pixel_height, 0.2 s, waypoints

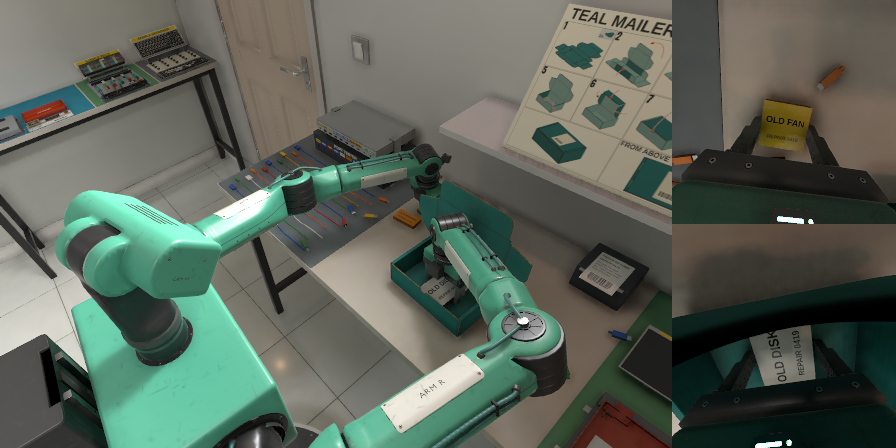R 191 879 655, 0 100 -1, 59 -1 -80, 87. L 208 879 956, 14 99 10, 56 1 -83, 64. Base. Camera 895, -7 69 72, 99 10 0

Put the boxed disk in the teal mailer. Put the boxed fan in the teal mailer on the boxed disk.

R444278050500500500500 L430209015500500500497 B500500500
